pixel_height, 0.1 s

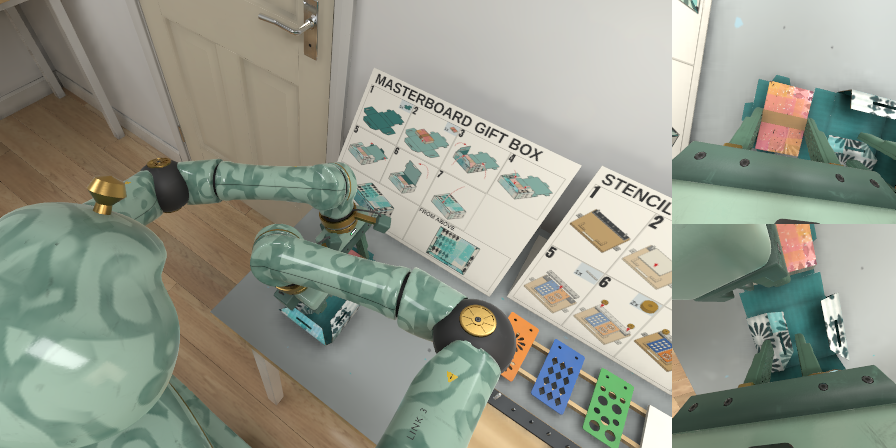R -2 725 331, 25 96 10, 77 -13 -63, 32. L 80 730 413, 29 94 -21, -59 0 -81, 57. Base. Camera 748, 5 82 58, 100 -6 0

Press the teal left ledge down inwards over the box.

R312299023500500500503 L353266010500500501488 B500500500
